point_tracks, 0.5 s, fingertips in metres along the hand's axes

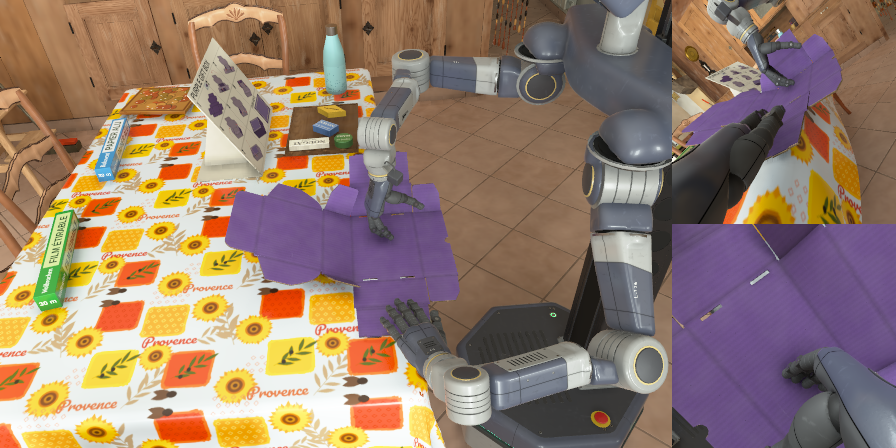R 156 -8 1250, 70 45 56, -68 67 30, 86, tips 15 -4 125, 20 96 126, 4 98 126, -12 98 122, -28 98 106. L 162 250 1029, -6 47 88, 30 85 -44, 30, tips 55 -104 74, 27 -144 97, 5 -154 102, -17 -145 98, -40 -123 85. Base. Camera 1593, -8 -78 -62
0: (367.9, 194.5, 1.183)
1: (418.6, 203.7, 1.234)
2: (386.1, 234.6, 1.265)
3 thumb: (0.015, -0.004, 0.125)
4 index: (0.020, 0.096, 0.126)
5 middle: (0.004, 0.098, 0.126)
6 ring: (-0.012, 0.098, 0.122)
7 little: (-0.028, 0.098, 0.106)
10: (433.5, 335.5, 0.923)
11: (424.7, 366.2, 1.018)
12: (415.0, 341.4, 1.040)
13 thumb: (0.055, -0.104, 0.074)
14 index: (0.027, -0.144, 0.097)
15 middle: (0.005, -0.154, 0.102)
16 ring: (-0.017, -0.145, 0.098)
17 little: (-0.040, -0.123, 0.085)
base: (0.000, 0.000, 0.000)

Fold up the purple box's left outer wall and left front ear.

0: (368.7, 201.0, 1.195)
1: (421.3, 205.5, 1.242)
2: (387.8, 239.9, 1.280)
4 index: (0.023, 0.114, 0.121)
5 middle: (0.002, 0.117, 0.122)
7 little: (-0.028, 0.099, 0.105)
10: (492.7, 347.2, 0.940)
11: (478.9, 371.1, 1.041)
12: (471.0, 345.7, 1.060)
13 thumb: (0.056, -0.103, 0.075)
